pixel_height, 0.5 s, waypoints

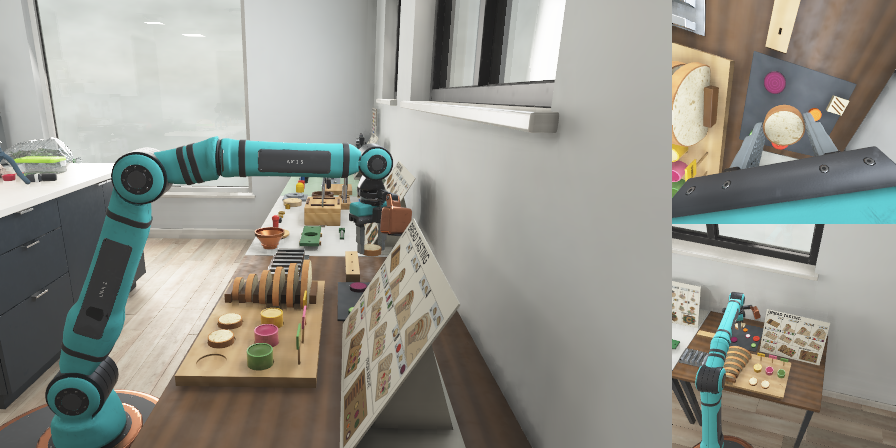R 95 380 1117, 0 100 0, 87 0 49, 53. Base. Camera 520, 0 27 96, 100 -1 0

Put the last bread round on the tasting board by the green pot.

R300260149500500500496 B500500500
